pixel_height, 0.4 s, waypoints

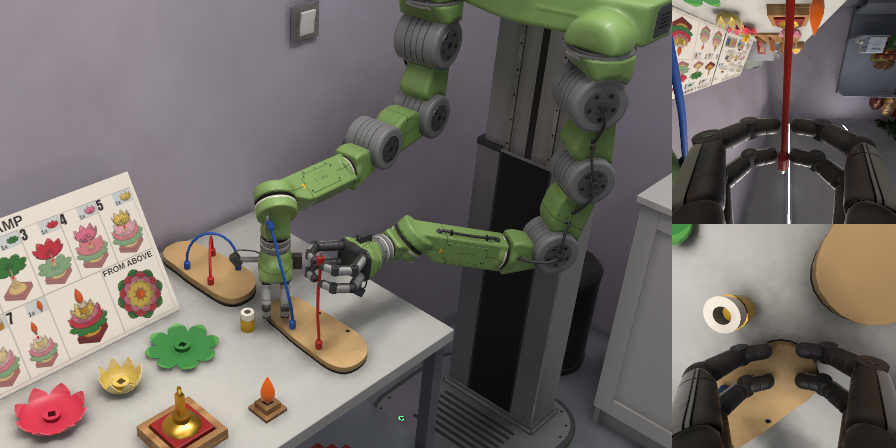R -91 1119 1481, 0 100 -1, -6 1 100, 22, tips 18 -19 130, 18 19 130, -18 19 129, -18 -18 130. L -11 937 1349, -74 -11 -67, 67 -2 -74, 9, tips 18 13 131, 18 -11 130, -18 -14 131, -18 14 131. Base. Camera 1133, 2 52 85, 100 -3 0

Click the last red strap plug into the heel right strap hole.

R275311005501500499503t500499502i500501502m500503503r500497503 L314273196500500500491t500494500i500508500m500499500r500500500 B500500500
